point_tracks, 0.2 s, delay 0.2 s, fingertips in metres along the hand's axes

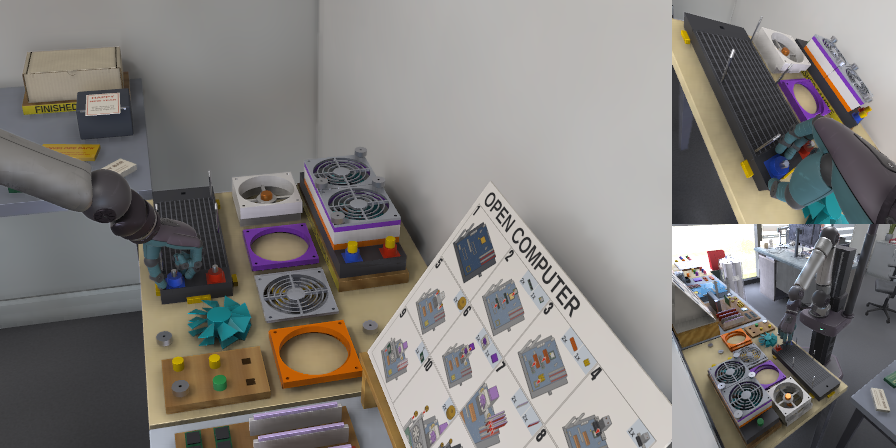R -272 87 1335, -3 84 53, 69 -37 62, 33, tips 15 23 124, 24 71 126, 6 71 126, -10 40 66, -22 39 59. Base. Camera 848, 2 -84 -54
0: (166.8, 213.7, 1.271)
1: (159.8, 281.2, 1.319)
2: (185.7, 268.2, 1.352)
3 thumb: (0.015, 0.023, 0.124)
4 index: (0.024, 0.071, 0.126)
5 middle: (0.006, 0.071, 0.126)
6 ring: (-0.010, 0.040, 0.066)
7 little: (-0.022, 0.039, 0.059)
base: (0.000, 0.000, 0.000)

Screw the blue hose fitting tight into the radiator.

0: (166.9, 212.9, 1.270)
1: (168.2, 283.1, 1.313)
2: (178.1, 264.3, 1.357)
5 middle: (0.006, 0.072, 0.126)
6 ring: (-0.010, 0.040, 0.065)
7 little: (-0.021, 0.039, 0.059)
